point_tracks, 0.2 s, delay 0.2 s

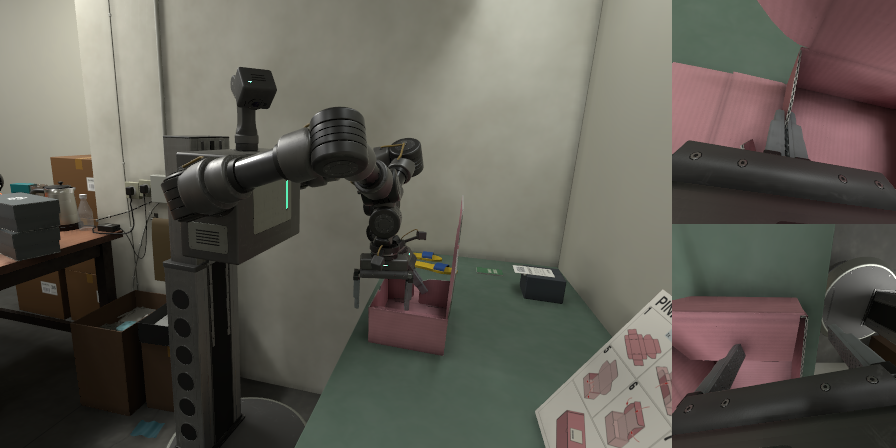R 111 194 969, -2 97 24, -100 -3 5, 109. L 253 188 1156, 57 82 1, -30 22 -93, 2. Base. Camera 493, 3 -97 -23
0: (383.0, 255.7, 0.940)
1: (407.4, 303.7, 0.966)
2: (354.0, 301.4, 0.972)
10: (398.5, 253.8, 1.155)
11: (421.7, 289.1, 1.146)
12: (422.4, 286.3, 1.166)
base: (0.000, 0.000, 0.000)

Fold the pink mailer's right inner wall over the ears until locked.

0: (388.6, 271.3, 0.919)
1: (405.8, 313.2, 0.980)
2: (363.3, 325.3, 0.912)
10: (398.7, 256.3, 1.158)
11: (422.2, 291.3, 1.149)
12: (422.9, 288.7, 1.168)
